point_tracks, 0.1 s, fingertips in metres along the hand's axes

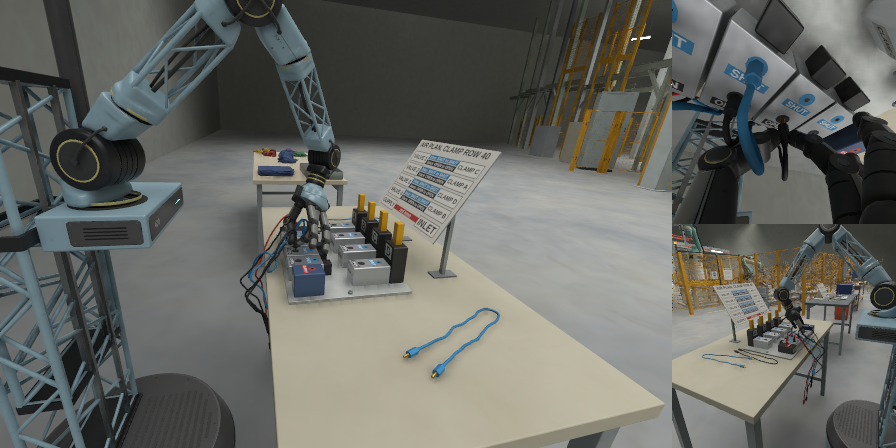R -121 45 942, -30 94 -14, 78 16 -61, 6, tips 0 -15 175, 30 95 177, 0 13 177, -30 95 176. Base. Camera 1309, 5 -94 -32
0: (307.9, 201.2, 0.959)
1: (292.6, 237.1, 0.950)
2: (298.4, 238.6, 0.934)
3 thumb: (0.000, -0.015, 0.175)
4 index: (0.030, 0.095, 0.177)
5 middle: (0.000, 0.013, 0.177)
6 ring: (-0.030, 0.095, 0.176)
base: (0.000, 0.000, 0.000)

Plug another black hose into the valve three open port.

0: (308.3, 202.8, 0.963)
1: (293.7, 238.7, 0.951)
2: (298.2, 239.9, 0.939)
3 thumb: (0.000, 0.014, 0.159)
5 middle: (0.000, -0.033, 0.147)
